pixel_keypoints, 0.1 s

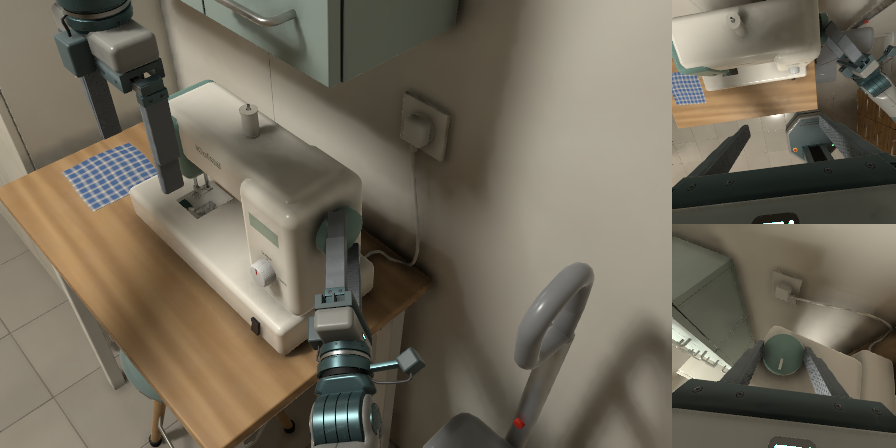R 12 18 866, 0 -84 55, 23 53 81, 74. L -230 -84 723, 0 71 70, 68 51 -52, 128. Camera 847, 0 -71 -70

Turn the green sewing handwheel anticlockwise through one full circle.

R512641531495502506518529501 L278253501
